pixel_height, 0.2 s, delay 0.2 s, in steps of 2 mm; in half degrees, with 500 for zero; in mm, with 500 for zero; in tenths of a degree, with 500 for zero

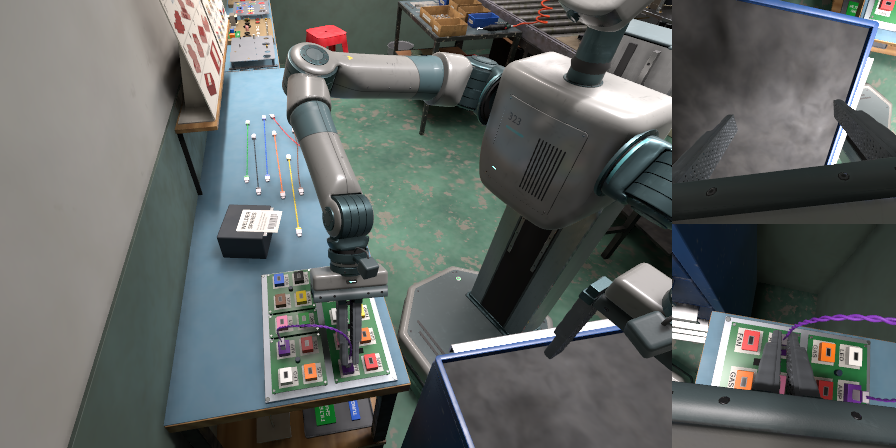R 19 649 322, 1 84 -54, -98 -10 -17, 8. L 309 447 169, 0 100 0, -47 0 88, 128. Base. Camera 1509, -1 70 72, 100 1 0

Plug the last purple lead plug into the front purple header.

R346356426497500489492 L607396532 B500500500
